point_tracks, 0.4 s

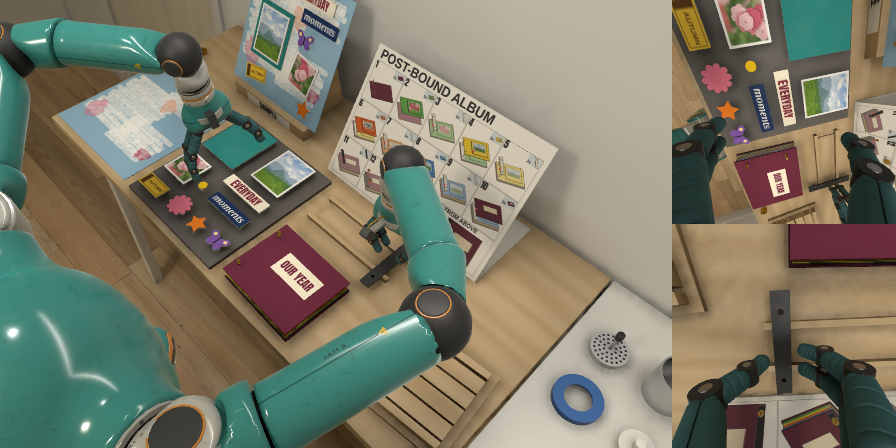R 107 50 1116, 0 61 80, -70 -57 43, 30, tips 0 -24 145, 12 23 146, -12 23 146. L -212 -137 1117, 17 57 80, 85 -49 18, 126, tips 0 73 146, 12 -71 147, -12 -73 146. Base. Camera 963, 1 -62 -79
0: (395.6, 210.4, 1.021)
1: (399.8, 256.8, 1.106)
2: (380.8, 241.6, 1.127)
3: (0.000, -0.024, 0.145)
4: (0.012, 0.023, 0.146)
5: (-0.012, 0.023, 0.146)
10: (203.5, 106.4, 1.020)
11: (258.3, 134.4, 1.130)
12: (191.4, 170.2, 1.104)
13: (0.000, 0.073, 0.146)
14: (0.012, -0.071, 0.147)
15: (-0.012, -0.073, 0.146)
base: (0.000, 0.000, 0.000)

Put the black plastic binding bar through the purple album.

0: (395.8, 210.3, 1.021)
1: (399.9, 256.7, 1.106)
2: (381.0, 241.5, 1.127)
10: (198.9, 98.4, 1.028)
11: (255.0, 126.8, 1.135)
12: (188.2, 161.9, 1.114)
13: (0.000, 0.079, 0.143)
14: (0.012, -0.078, 0.145)
15: (-0.012, -0.078, 0.145)
